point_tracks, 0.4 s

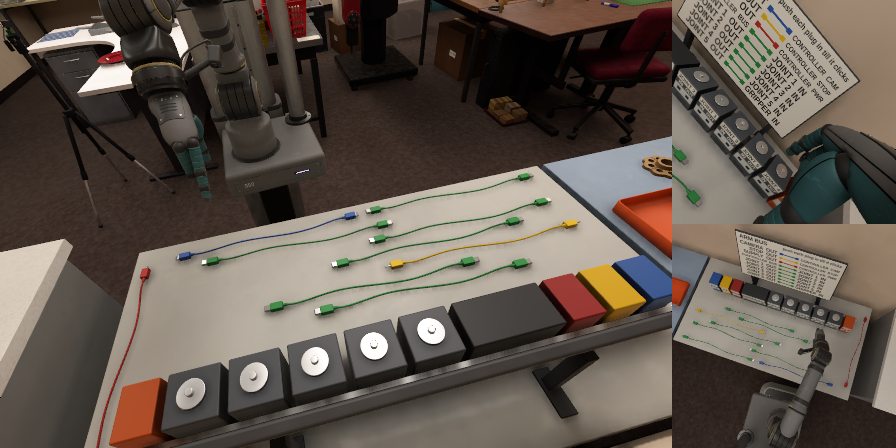R -194 -74 466, 9 68 73, 28 68 -67, 61, tips 13 -11 103, 13 89 104, 5 37 62. Base. Camera 611, -9 -68 -72
0: (165.6, 94.3, 0.378)
1: (204.5, 158.6, 0.493)
2: (204.7, 189.9, 0.438)
3: (0.013, -0.011, 0.103)
4: (0.013, 0.089, 0.104)
5: (0.005, 0.037, 0.062)
base: (0.000, 0.000, 0.000)

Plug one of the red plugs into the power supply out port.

0: (165.5, 94.0, 0.379)
1: (204.3, 158.5, 0.493)
2: (204.5, 189.5, 0.439)
3: (0.013, -0.010, 0.103)
base: (0.007, -0.088, -0.059)
